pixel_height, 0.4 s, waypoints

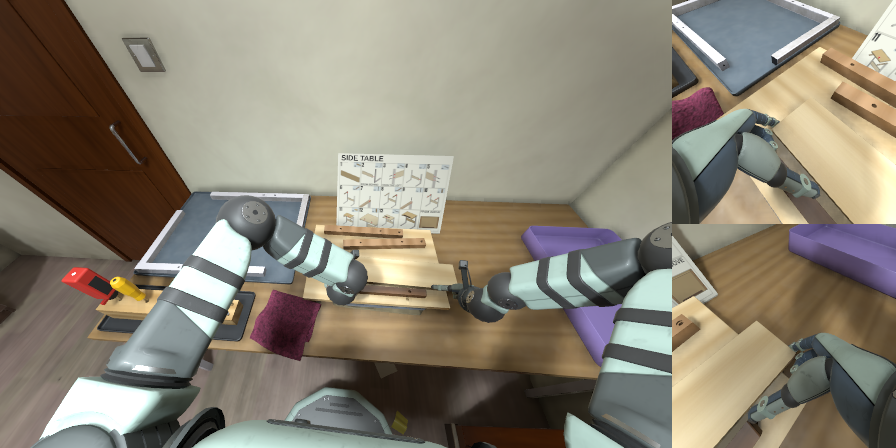R 327 648 306, -43 74 52, 90 41 17, 63, tips 13 -10 103, 13 93 102, 5 37 62, -9 34 56. L 20 646 341, 54 74 40, 84 -42 -36, 63, tips 13 10 103, 13 -94 102, 5 -37 63, -8 -33 56. Base. Head 6 48. Camera 720, -1 75 66, 100 2 0

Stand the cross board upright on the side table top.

R444286071499500502486t500500500i500493503m500500500r500500500 L347277073499500499486t500500500i499510503m500500500r500500500 B500500500
